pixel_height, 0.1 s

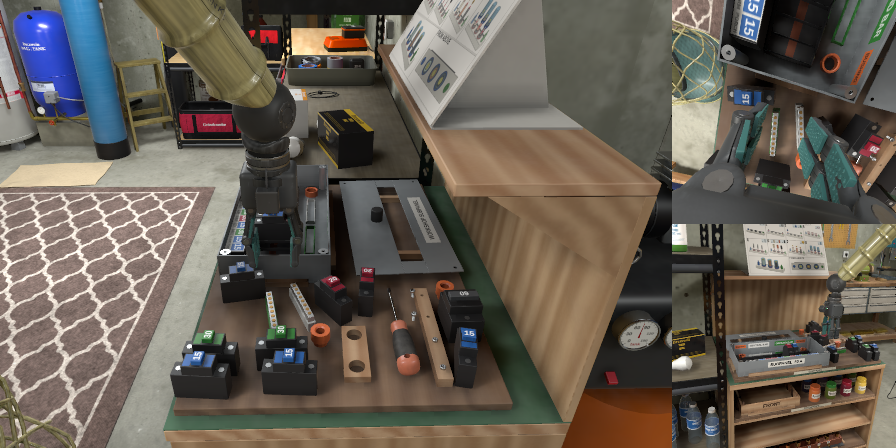R -96 434 660, 0 100 0, 100 0 3, 52. Camera 558, 0 50 86, 100 -1 0

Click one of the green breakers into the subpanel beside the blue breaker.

R275270123499500500500
